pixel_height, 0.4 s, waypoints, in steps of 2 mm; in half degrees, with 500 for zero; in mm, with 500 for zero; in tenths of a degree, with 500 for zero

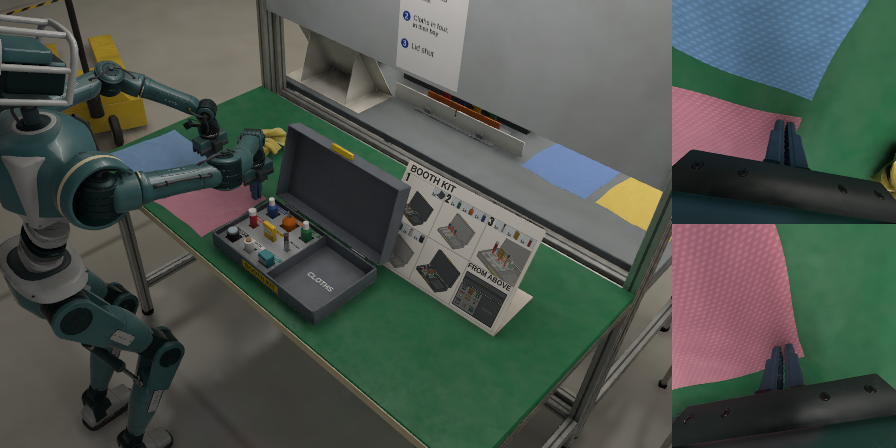R -238 1275 1631, -2 100 1, 74 1 68, 5. L -396 1274 1786, -1 100 0, 67 1 74, 3. Base. Camera 2094, 1 65 76, 100 -1 0

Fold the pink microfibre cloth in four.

R252194412500500500544 L210165412500500500546 B500500500
